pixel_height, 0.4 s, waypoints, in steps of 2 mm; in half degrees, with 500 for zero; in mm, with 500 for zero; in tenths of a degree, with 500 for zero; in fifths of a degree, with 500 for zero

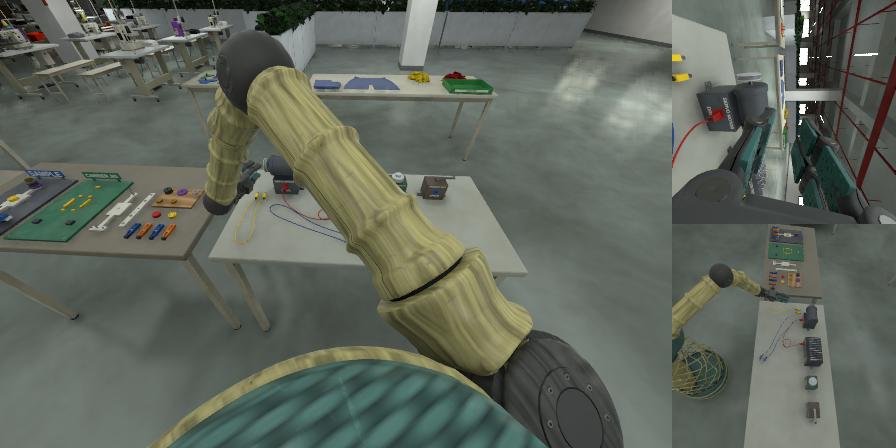R -324 504 799, 20 11 97, 32 -95 4, 31. Base. Head -30 45. Camera 1612, 0 71 71, 100 0 0

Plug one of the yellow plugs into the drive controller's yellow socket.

R251174525496501550502 B500500500 E501500
